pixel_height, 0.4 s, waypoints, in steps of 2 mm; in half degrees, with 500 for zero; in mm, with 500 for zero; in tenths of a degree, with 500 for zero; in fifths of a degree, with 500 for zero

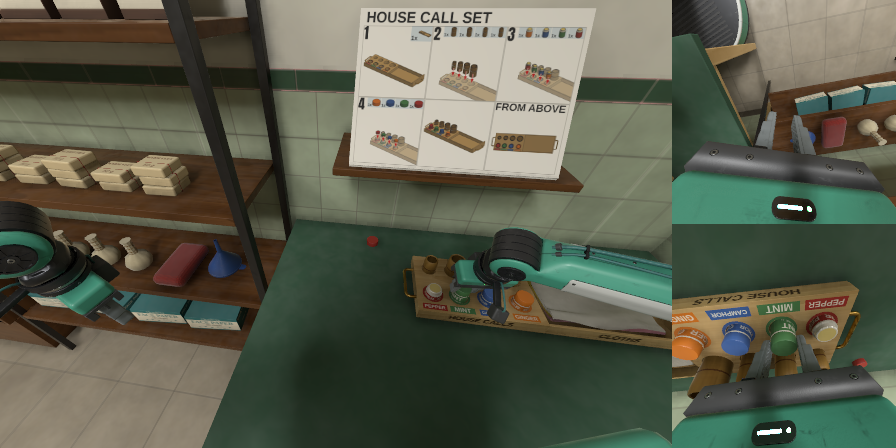R 311 521 379, 1 94 35, -100 -1 5, 37. L -389 416 249, -1 99 13, -88 -7 47, 24. Base. Head -8 40. Camera 1416, 0 64 76, 100 0 0

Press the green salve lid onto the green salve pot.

R462288444500500500490 L117311500 B500500500
